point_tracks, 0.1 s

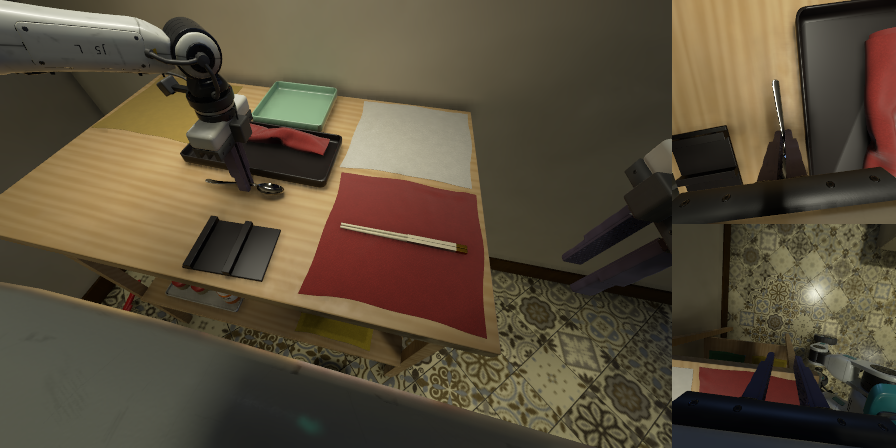R 336 64 352, -1 59 81, -25 78 -57, 36. L -198 -90 565, -1 58 81, 22 -79 57, 6. Base. Head 14 54. Camera 422, 0 -58 -81
0: (675.2, 216.8, 0.255)
1: (575.1, 252.6, 0.368)
2: (587.1, 289.0, 0.336)
10: (225.9, 135.0, 0.467)
11: (246.9, 177.9, 0.572)
12: (241.9, 186.3, 0.557)
base: (0.000, 0.000, 0.000)
head: (0.251, 0.948)

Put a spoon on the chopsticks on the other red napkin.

10: (224.8, 132.1, 0.462)
11: (245.6, 176.9, 0.565)
12: (241.7, 183.3, 0.554)
